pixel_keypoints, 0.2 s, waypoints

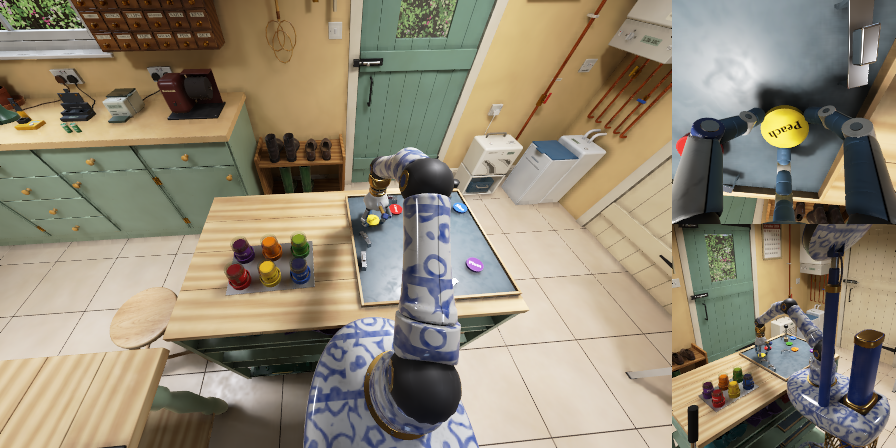R 148 -19 950, 1 64 77, -95 -23 20, 52, tips 0 -33 147, 30 17 147, -30 17 147. Base. Head -4 50. Camera 742, 0 -64 -76

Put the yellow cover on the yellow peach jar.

R539459501542495502529490499t500510497i487493495m514492495 B500500500
